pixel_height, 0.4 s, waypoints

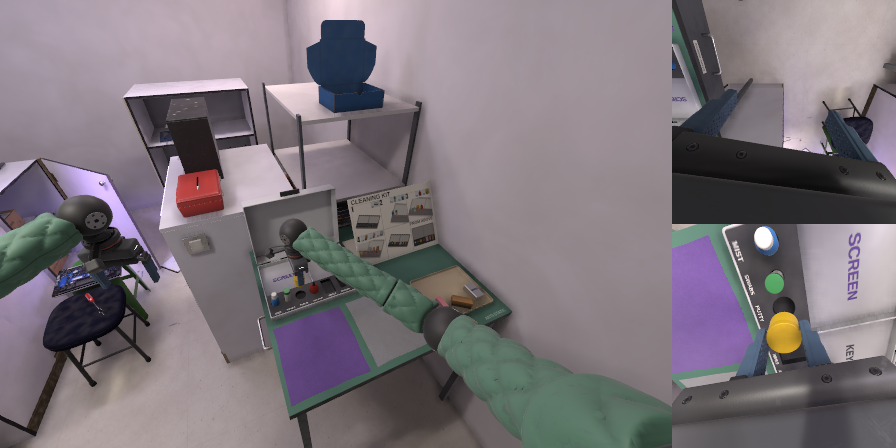R -129 734 642, 0 100 0, -39 0 92, 38. L -536 546 467, 0 100 0, -98 0 -17, 110. Base. Head -10 37. Camera 853, 0 61 79, 100 0 0

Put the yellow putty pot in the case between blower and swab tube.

R298281096501499500495 L130279307500500500500
